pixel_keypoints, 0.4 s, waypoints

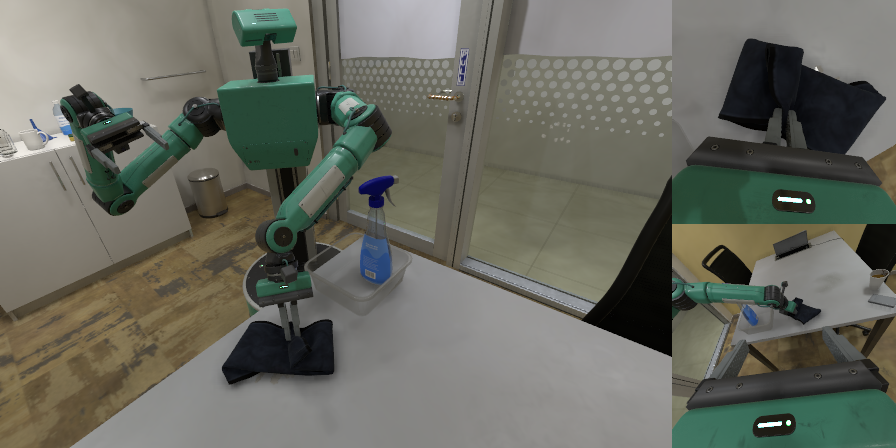R -447 -157 744, 78 58 -22, -59 57 -57, 110. L -92 231 692, 15 99 7, -98 16 -14, 8. Camera 1322, -6 -86 -51

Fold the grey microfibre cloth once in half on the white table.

R272356500330378500277416500 L446583495449668492459665491
